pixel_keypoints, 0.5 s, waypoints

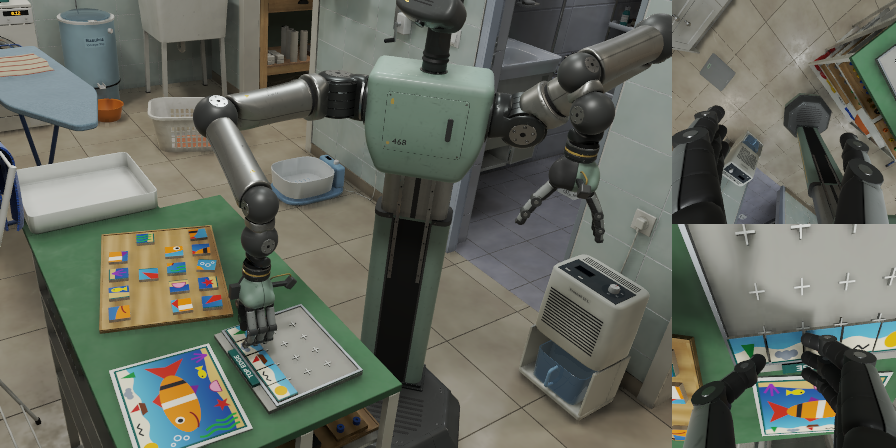R -190 239 1427, -14 89 42, 53 43 -73, 40, tips 0 -30 145, 23 28 147, 0 28 147, -23 28 147. L 447 -1 1285, -7 86 51, -98 -16 14, 126, tips 0 76 145, 23 -74 147, 0 -74 147, -23 -74 147. Base. Camera 1003, 7 -86 -51

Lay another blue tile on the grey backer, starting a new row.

R389519583385570587388591591t500500500i500500500m500500500r500500500 L737416501684488500759506500 B500500500
